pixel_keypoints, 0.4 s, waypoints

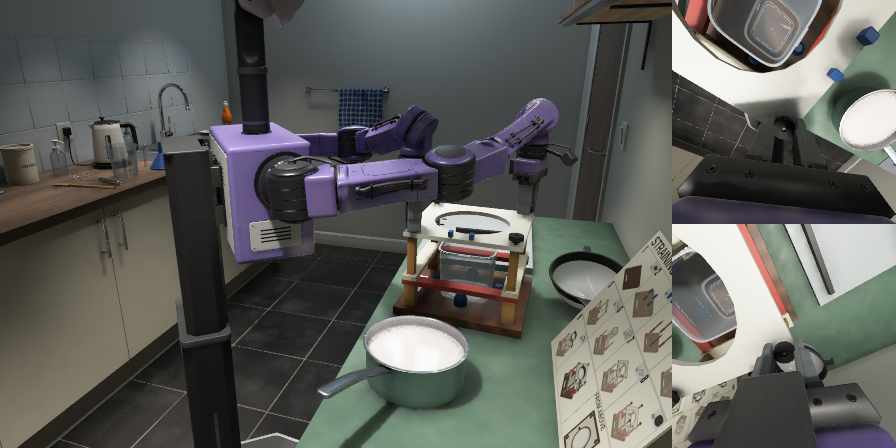R 456 -39 1201, 2 94 33, 64 -26 72, 29. L 169 -1 1103, 2 95 32, -1 32 -95, 27. Base. Camera 578, -2 -95 -32

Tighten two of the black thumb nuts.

R694400501683479496693469505 L577418500577505496574492505 B500500500
